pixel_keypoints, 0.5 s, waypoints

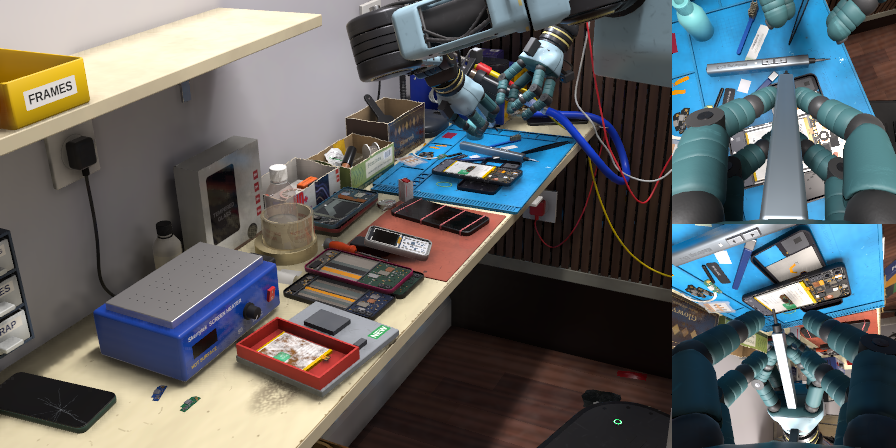R 348 -231 1698, -53 85 5, 49 35 -79, 27, tips 19 -22 131, 19 22 131, -19 22 131, -19 -22 131. L 275 -192 1669, 51 45 73, 69 29 -66, 7, tips 18 13 131, 19 -10 131, -19 -4 130, -19 6 130. Base. Camera 645, -5 -91 -42

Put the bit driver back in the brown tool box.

R697226511662305502684312503i500500500 L618299499647351501639349498t501485493i501526485m500520488r500479488 B500500500
